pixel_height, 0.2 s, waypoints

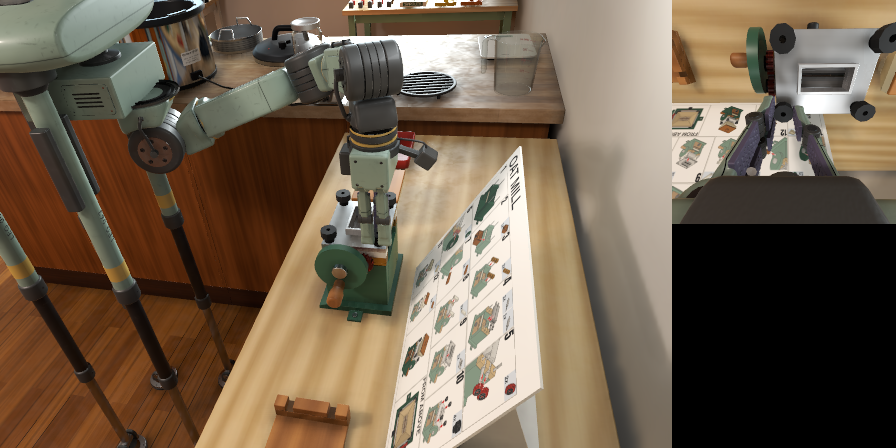R 22 476 620, 0 100 0, 25 0 97, 23. Base. Camera 645, -5 60 80, 100 9 0

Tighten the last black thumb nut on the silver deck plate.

R377226169500558500491 B500500500
